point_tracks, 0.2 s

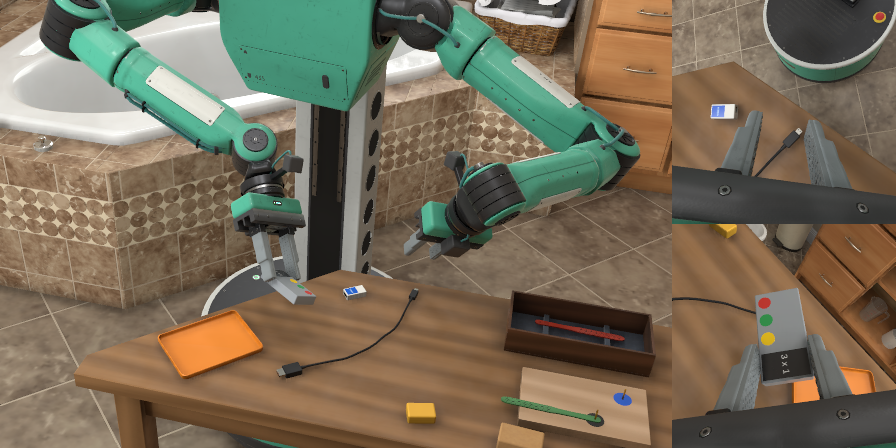R -84 75 1297, 23 92 -31, -67 -8 -74, 41. L 142 42 1393, -41 41 82, 91 15 38, 37. Camera 1695, 4 -83 -55
0: (264.3, 200.2, 1.334)
1: (294.3, 273.0, 1.320)
2: (265.6, 271.5, 1.275)
10: (460.8, 218.4, 1.295)
11: (436.9, 250.9, 1.404)
12: (406.5, 245.9, 1.382)

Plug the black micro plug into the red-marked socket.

0: (260.6, 200.1, 1.331)
1: (290.1, 272.4, 1.316)
2: (267.2, 271.6, 1.277)
10: (438.0, 225.7, 1.295)
11: (431.9, 264.5, 1.400)
12: (398.5, 257.6, 1.393)
